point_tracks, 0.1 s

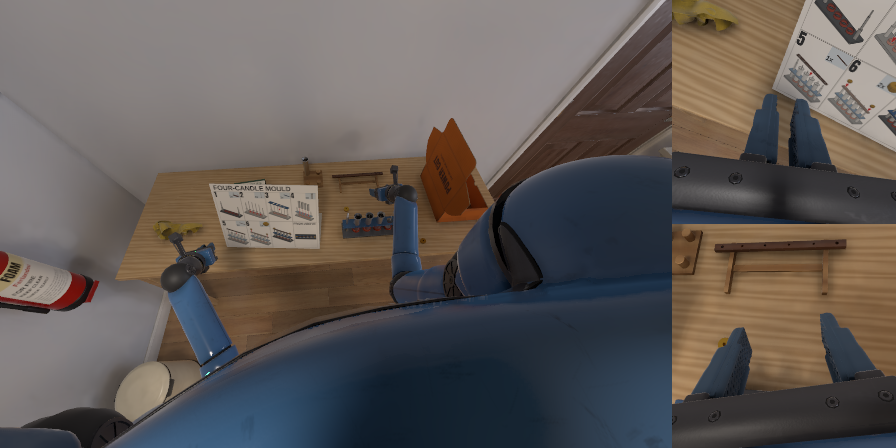R 189 -147 969, -21 -23 95, 96 -25 15, 66. L -449 85 786, -21 -24 95, 96 -26 15, 16. Base. Camera 1739, 0 -50 -87
0: (391.1, 191.8, 0.855)
1: (369.5, 191.3, 0.963)
2: (387.9, 186.7, 0.976)
10: (193.6, 260.8, 0.672)
11: (212.2, 245.8, 0.788)
12: (201.6, 248.6, 0.783)
base: (0.000, 0.000, 0.000)

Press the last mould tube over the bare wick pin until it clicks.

0: (390.9, 191.5, 0.859)
1: (369.4, 191.1, 0.967)
2: (387.7, 186.6, 0.979)
10: (194.3, 259.7, 0.675)
11: (212.7, 245.1, 0.791)
12: (202.2, 247.8, 0.786)
base: (0.019, -0.019, 0.062)
